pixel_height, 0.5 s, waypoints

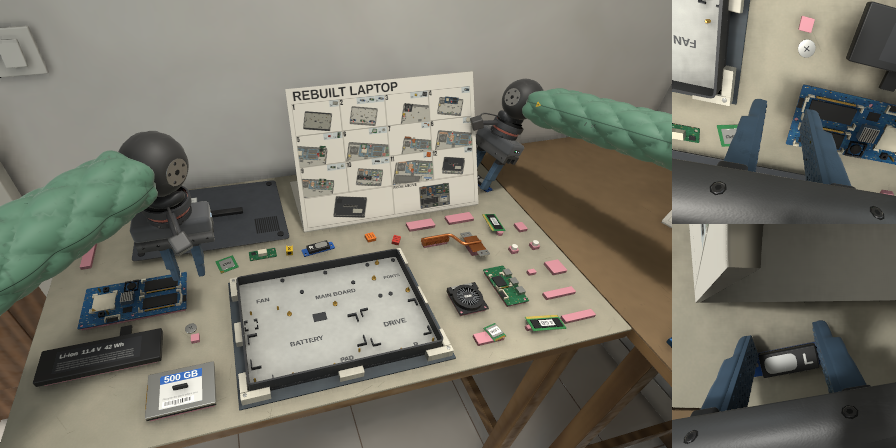R 358 614 867, -31 94 -15, -43 0 90, 47. L -242 528 480, 0 100 0, -97 0 -25, 29. Camera 635, 1 66 75, 100 -1 0

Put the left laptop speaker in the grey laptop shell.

R480173035500500500490 L200261102
